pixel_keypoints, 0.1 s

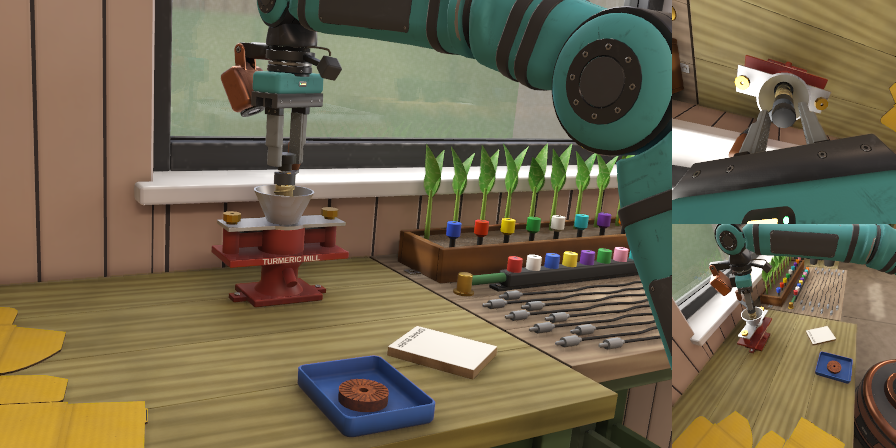R -74 -99 1084, -6 97 22, -55 15 -82, 40. Camera 372, 7 -97 -23

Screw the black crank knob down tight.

R454274499449394504449403495
